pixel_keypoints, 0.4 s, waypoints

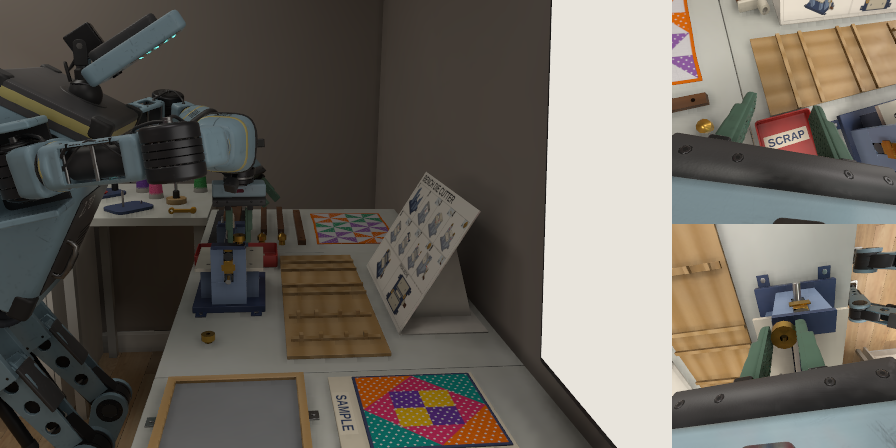R -211 27 1332, -3 96 27, -98 2 -21, 27. L -182 -68 1684, 65 76 -3, -33 25 -91, 61. Base. Camera 554, 2 -96 -26

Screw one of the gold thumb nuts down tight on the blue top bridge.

R402436500416514509390520490 L405413500 B500500500
